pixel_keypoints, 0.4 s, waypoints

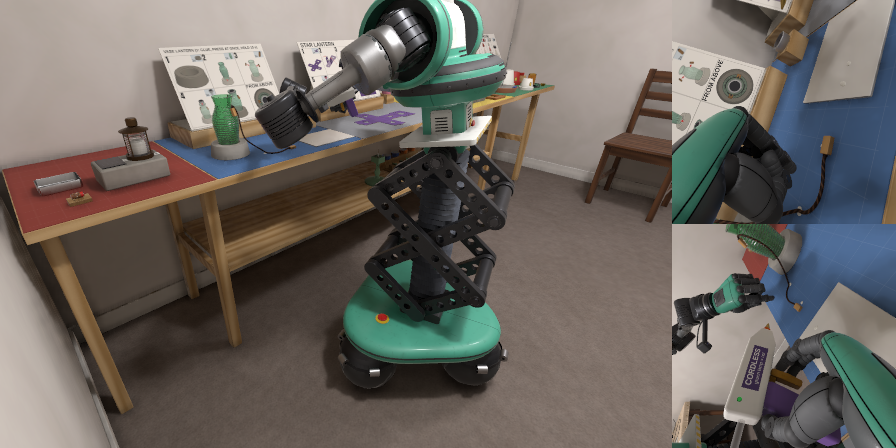R 37 -467 1378, 30 50 -82, -86 52 0, 49, tips 15 15 124, 24 79 126, 7 79 126, -10 41 62, -21 39 56. L -177 -315 1247, -35 70 62, 0 66 -75, 0, tips 21 -44 80, 17 -48 125, 6 -44 75, -10 -40 66, -23 -39 59. Base. Camera 1151, 0 -87 -49

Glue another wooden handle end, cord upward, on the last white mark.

R499307500514311500503322500t501506500i500497500m500496499r500500499l500500500 L454314523451369511448364516t500500500i500499500m500500500r500500500l500500500 B500500500
